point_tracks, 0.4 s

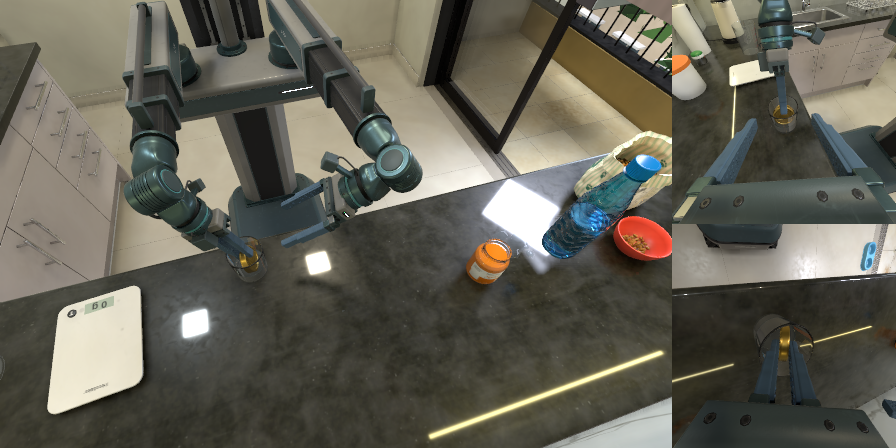R -202 64 711, 38 49 78, 92 -29 -26, 13. L -94 -3 639, -84 38 40, -10 -82 56, 80. Camera 704, -1 -56 -83
0: (204.6, 225.4, 0.617)
1: (236.2, 254.3, 0.716)
2: (248.9, 250.2, 0.707)
10: (338.8, 196.8, 0.592)
11: (286.9, 201.8, 0.668)
12: (287.8, 243.5, 0.611)

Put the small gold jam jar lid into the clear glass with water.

0: (204.7, 225.4, 0.618)
1: (233.4, 255.2, 0.718)
2: (251.9, 249.3, 0.705)
